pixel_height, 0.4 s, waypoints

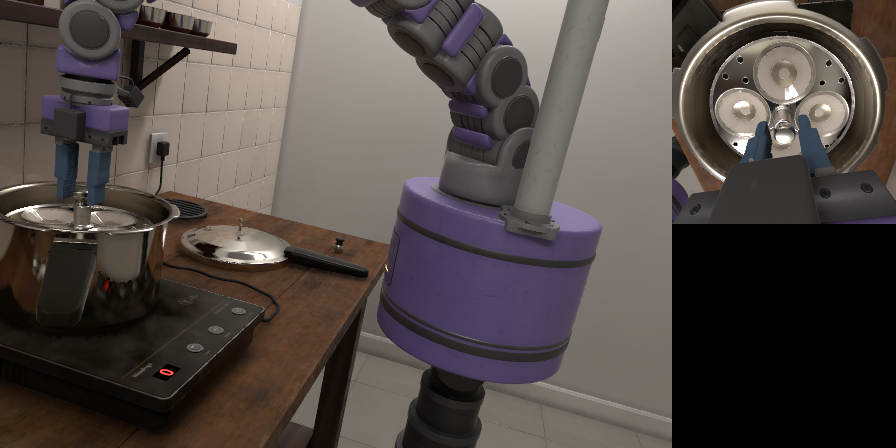R -314 223 761, -1 100 0, -99 -1 16, 33. Base. Camera 450, 5 26 96, 99 -17 0

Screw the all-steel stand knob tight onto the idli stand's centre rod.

R081191227500495500467 B500500500
